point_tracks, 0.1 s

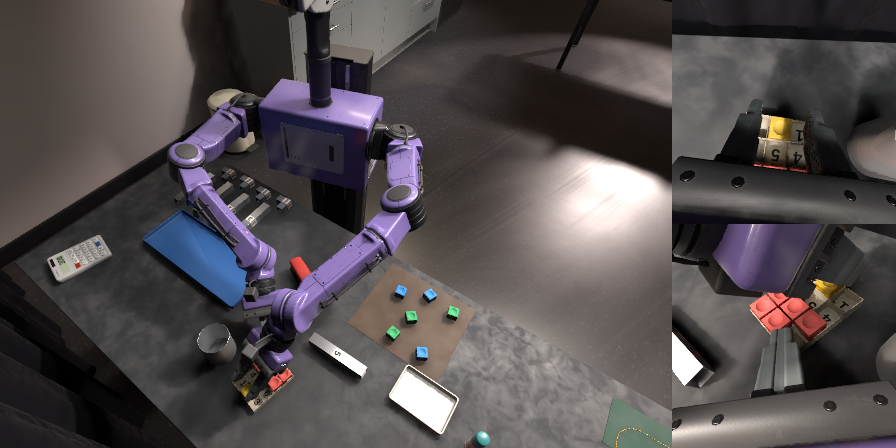R -152 284 872, 18 98 -8, -98 17 -13, 0. L -193 343 799, -52 82 24, -67 -56 48, 42. Base. Camera 889, 0 -64 -77
0: (261.5, 293.6, 0.882)
1: (274.2, 343.9, 0.874)
2: (265.7, 345.7, 0.871)
10: (271.6, 341.9, 0.771)
11: (236.5, 372.7, 0.814)
12: (252.9, 395.3, 0.784)
base: (0.000, 0.000, 0.000)

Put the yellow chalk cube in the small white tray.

0: (262.0, 295.2, 0.884)
1: (274.8, 345.4, 0.877)
2: (266.3, 347.2, 0.874)
10: (270.7, 343.2, 0.772)
11: (235.8, 373.9, 0.815)
12: (252.1, 396.4, 0.786)
